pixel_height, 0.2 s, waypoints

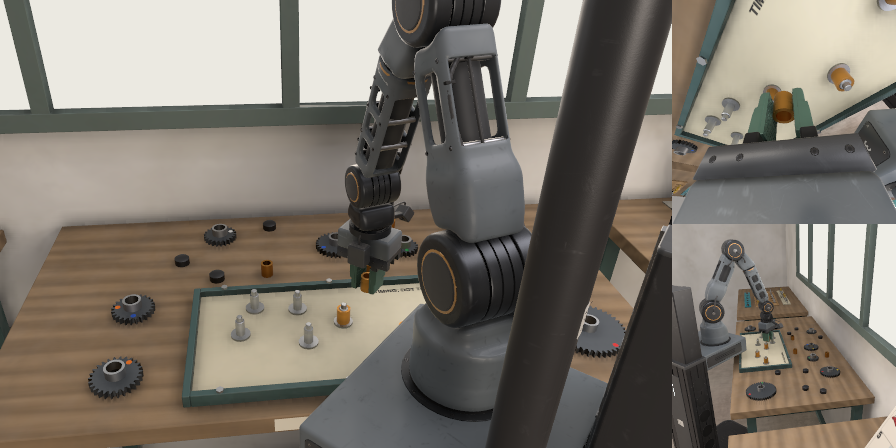R 68 614 851, 0 100 0, 86 0 -51, 23. Base. Camera 710, 1 51 86, 100 -2 0

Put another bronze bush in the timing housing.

R335294092500494501477 B500500500
